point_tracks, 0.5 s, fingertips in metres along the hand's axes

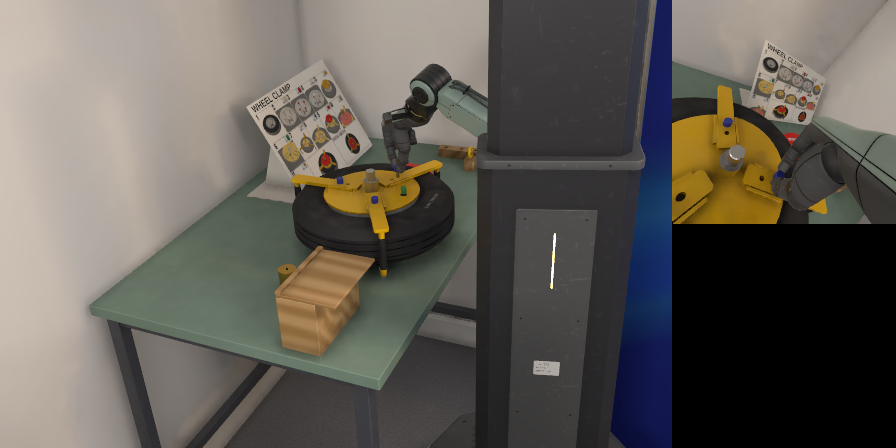R 146 -142 1787, 6 86 51, -37 -46 81, 1, tips 20 43 148, 21 73 150, 9 54 77, -13 51 68. Base. Camera 1647, -8 -88 -47
0: (396.4, 115.0, 1.726)
1: (399.2, 164.3, 1.779)
2: (395.2, 160.7, 1.796)
3 thumb: (0.020, 0.043, 0.148)
4 index: (0.021, 0.073, 0.150)
5 middle: (0.009, 0.054, 0.077)
6 ring: (-0.013, 0.051, 0.068)
base: (0.000, 0.000, 0.000)

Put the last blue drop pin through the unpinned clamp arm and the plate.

0: (397.0, 119.3, 1.730)
1: (399.6, 168.2, 1.784)
2: (395.9, 164.8, 1.800)
3 thumb: (0.022, 0.049, 0.146)
4 index: (0.022, 0.066, 0.148)
